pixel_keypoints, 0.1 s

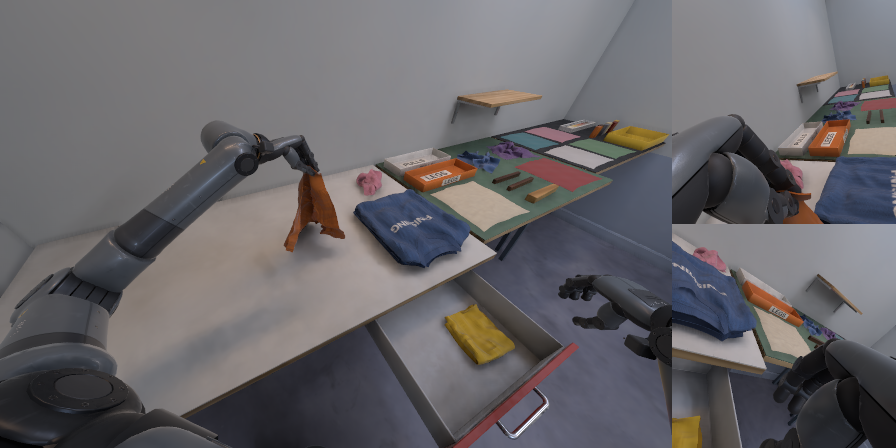R 491 170 470, 5 56 83, 16 -82 55, 35, tips 17 21 123, 26 73 124, 6 73 124, -15 72 121. L -63 -145 607, 56 53 64, -35 85 -40, 0, tips 16 -41 123, 24 -50 125, 6 -48 125, -13 -48 121. Base. Head 17 40. Camera 1379, 0 -77 -64

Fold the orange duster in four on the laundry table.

R797594500743645496732600503t500500500i500500500m500500500r500500500 L441360450475422443479409451t506464480i498523488m500512493r500500500 B500500500 E499500
